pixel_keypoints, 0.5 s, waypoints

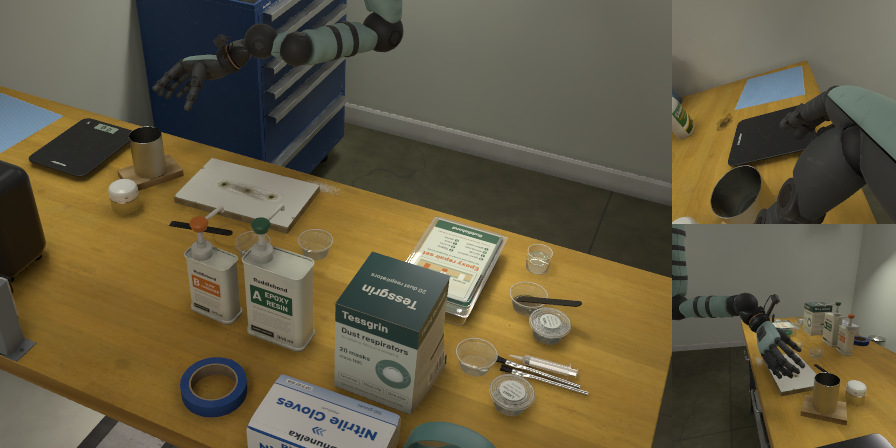R -366 -288 1862, -56 83 -6, -70 -43 57, 96, tips 15 -9 124, 26 102 126, 5 102 125, -16 102 122, -39 99 105. Base. Camera 1093, 1 -79 -61

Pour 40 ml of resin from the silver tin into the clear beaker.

done
